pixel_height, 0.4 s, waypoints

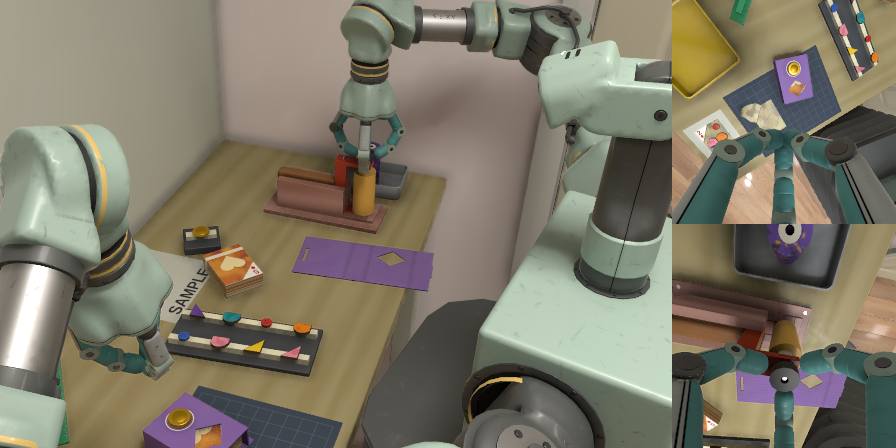R 63 627 1110, 0 100 -1, 81 0 -58, 32, tips 0 -24 133, 21 12 133, -21 12 132. L -170 509 515, 7 97 25, 25 -26 93, 0, tips 0 7 146, 6 -5 147, -7 -4 147. Base. Camera 744, 1 56 83, 100 -2 0

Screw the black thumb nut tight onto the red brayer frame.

R364159117500386500499t500500499i499500500m501501499 L143357235501500500500t500496498i495503498m504502497 B501500500
